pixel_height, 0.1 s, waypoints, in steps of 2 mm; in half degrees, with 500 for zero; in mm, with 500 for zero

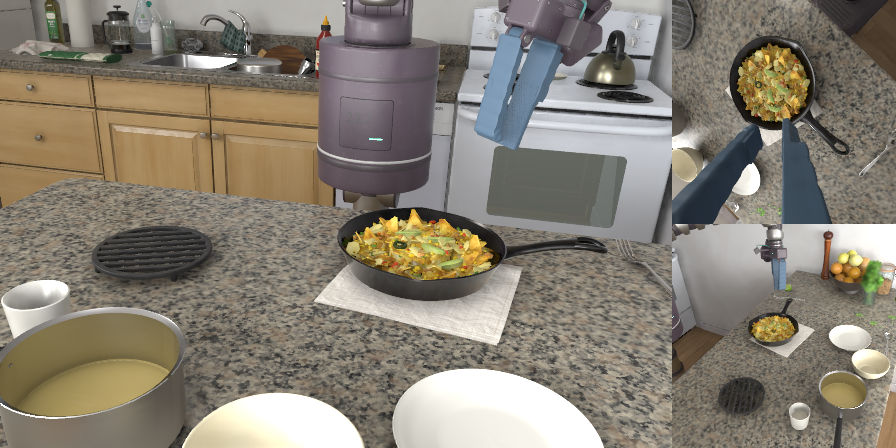R 244 221 836, -27 96 -8, 75 26 60, 34. Camera 1349, 1 39 92, 100 -3 0

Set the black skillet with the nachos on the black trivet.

R508138563503482506500
